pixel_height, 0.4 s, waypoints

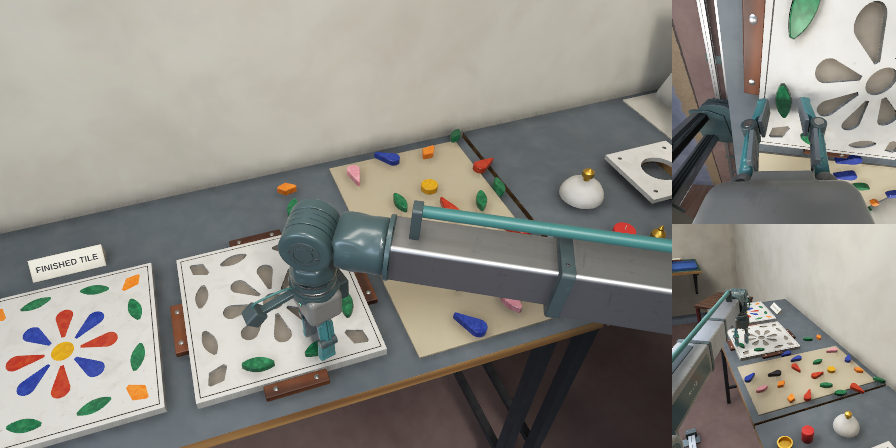R -55 738 499, -1 100 -1, -50 0 87, 38. Base. Camera 780, -3 70 71, 100 4 0

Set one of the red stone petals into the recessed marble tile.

R378267061501505499500
